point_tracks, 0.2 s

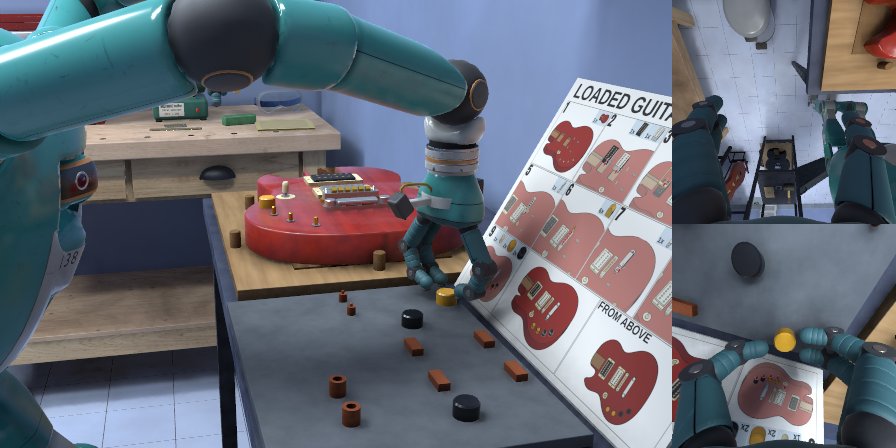R 131 81 914, 0 96 27, -57 -22 79, 30, tips 0 -24 130, 12 23 131, -12 23 131. L -223 -245 1450, 1 96 29, 13 29 -95, 126, tips 0 75 145, 12 -74 147, -12 -74 147. Base. Camera 1209, 0 -96 -29
0: (449.6, 192.9, 0.882)
1: (460.8, 298.2, 0.894)
2: (431.7, 285.8, 0.934)
3: (0.000, -0.024, 0.130)
4: (0.012, 0.023, 0.131)
5: (-0.012, 0.023, 0.131)
10: (212.3, 26.0, 1.415)
11: (215.3, 97.3, 1.381)
12: (216.2, 87.3, 1.520)
13: (0.000, 0.075, 0.145)
14: (0.012, -0.074, 0.147)
15: (-0.012, -0.074, 0.147)
base: (0.000, 0.000, 0.000)

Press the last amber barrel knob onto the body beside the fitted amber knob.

0: (449.5, 194.5, 0.882)
1: (460.9, 299.8, 0.895)
2: (431.5, 287.3, 0.935)
3: (0.000, -0.025, 0.129)
4: (0.012, 0.024, 0.131)
10: (212.4, 26.0, 1.416)
11: (215.3, 97.2, 1.381)
12: (216.3, 87.3, 1.520)
